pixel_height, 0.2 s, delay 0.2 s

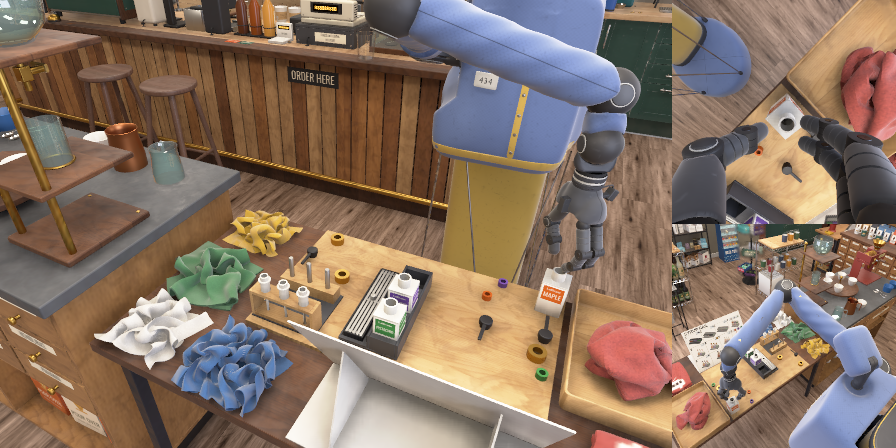R 497 637 816, 0 100 -1, 25 -1 -97, 40, tips 0 -32 177, 15 30 178, -15 31 178. Base. Camera 803, -1 56 83, 100 1 0

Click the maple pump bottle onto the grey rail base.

R560263142501500501501t500500500i500501500m500500500 B500500500
